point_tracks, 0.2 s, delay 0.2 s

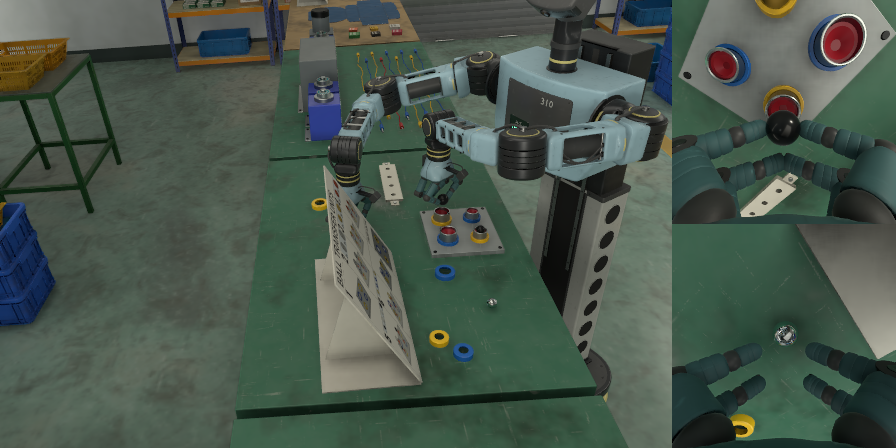R 39 6 1522, 6 83 55, -58 48 -66, 37, tips 19 -27 111, 19 27 111, -19 27 111, -19 -26 111. L 265 -57 1543, 6 83 55, -77 39 -50, 24, tips 19 19 108, 19 -21 108, -19 -5 107, -19 5 107. Base. Camera 889, -6 -83 -56
0: (347.6, 185.3, 1.456)
1: (356.2, 220.0, 1.541)
2: (343.7, 230.7, 1.503)
3: (0.019, -0.027, 0.111)
4: (0.019, 0.027, 0.111)
5: (-0.019, 0.027, 0.111)
6: (-0.019, -0.026, 0.111)
10: (437.2, 160.7, 1.476)
11: (430.0, 204.4, 1.532)
12: (441.4, 198.2, 1.554)
13: (0.019, 0.019, 0.108)
14: (0.019, -0.021, 0.108)
15: (-0.019, -0.005, 0.107)
16: (-0.019, 0.005, 0.107)
base: (0.000, 0.000, 0.000)

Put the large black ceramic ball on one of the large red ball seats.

0: (347.7, 185.3, 1.455)
1: (356.2, 220.1, 1.541)
2: (343.8, 230.7, 1.503)
6: (-0.019, -0.027, 0.111)
10: (436.6, 162.7, 1.483)
11: (431.4, 205.1, 1.542)
12: (439.0, 201.0, 1.556)
13: (0.019, 0.011, 0.104)
14: (0.019, -0.008, 0.101)
15: (-0.019, 0.004, 0.100)
16: (-0.019, -0.004, 0.100)
